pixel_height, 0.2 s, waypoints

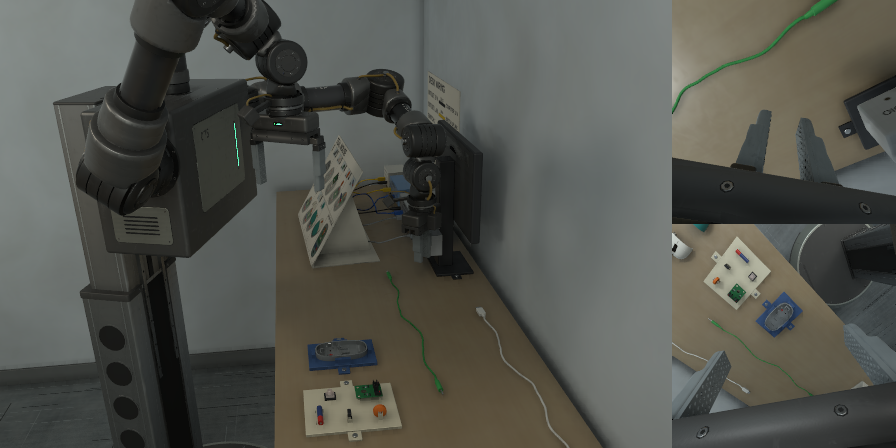R -98 343 1097, 0 100 0, -89 0 46, 110. L 183 656 1441, 1 100 -1, 62 0 79, 26. Base. Camera 755, -2 37 93, 100 4 0

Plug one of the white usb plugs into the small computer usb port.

R289179412 L434264097502531502500 B500500500
